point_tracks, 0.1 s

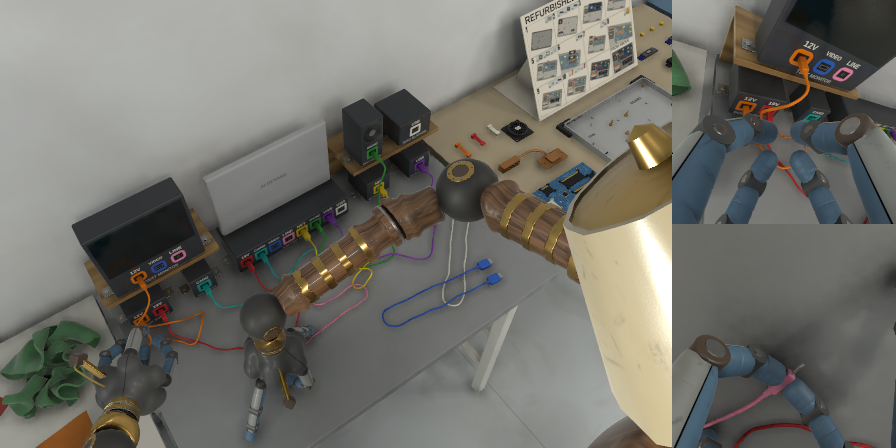R -112 329 1234, 5 60 80, -90 -32 30, 5, tips 0 -12 162, 130 0 170, 0 13 162, -126 0 173. L -379 234 1147, -10 -44 89, 9 -90 -44, 25, tips 0 22 179, 22 0 179, 0 -22 179, -22 0 179. Base. Camera 1184, -5 -60 -80
0: (274.6, 354.4, 1.138)
1: (287.4, 380.3, 1.230)
2: (277.1, 375.5, 1.238)
3: (0.000, -0.012, 0.162)
4: (0.130, 0.000, 0.170)
5: (0.000, 0.013, 0.162)
6: (-0.126, 0.000, 0.173)
10: (130.1, 383.6, 1.040)
11: (142.5, 332.5, 1.137)
12: (143.7, 350.7, 1.157)
13: (0.000, 0.022, 0.179)
14: (0.022, 0.000, 0.179)
15: (0.000, -0.022, 0.179)
16: (-0.022, 0.000, 0.179)
base: (0.000, 0.000, 0.000)

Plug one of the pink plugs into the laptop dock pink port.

0: (273.8, 350.9, 1.126)
1: (285.4, 377.2, 1.219)
2: (277.2, 373.3, 1.225)
3: (0.000, -0.007, 0.159)
4: (0.125, 0.000, 0.173)
5: (0.000, 0.006, 0.157)
6: (-0.129, 0.000, 0.171)
10: (130.1, 383.6, 1.039)
11: (142.4, 332.4, 1.136)
12: (143.6, 350.8, 1.156)
13: (0.000, 0.023, 0.179)
14: (0.023, 0.000, 0.179)
15: (0.000, -0.022, 0.178)
16: (-0.022, 0.000, 0.178)
